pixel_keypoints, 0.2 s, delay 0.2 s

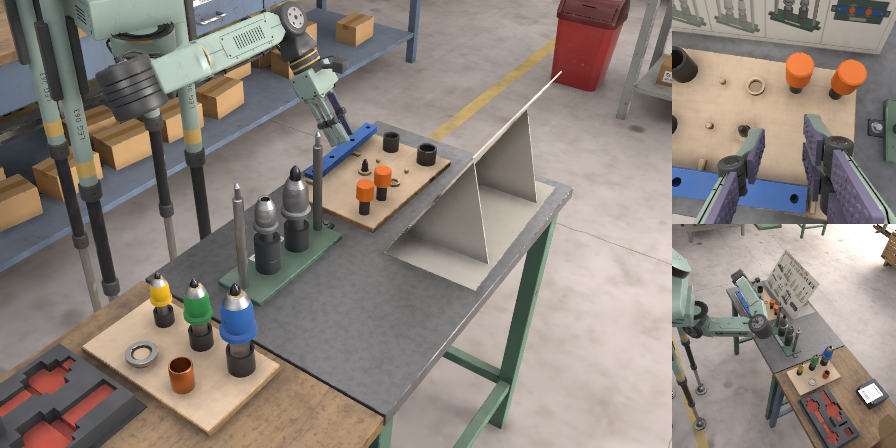R 12 -192 1457, 47 83 30, -45 51 -73, 33. Base. Camera 1633, 2 -81 -59

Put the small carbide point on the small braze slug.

R494298536525362537517378538
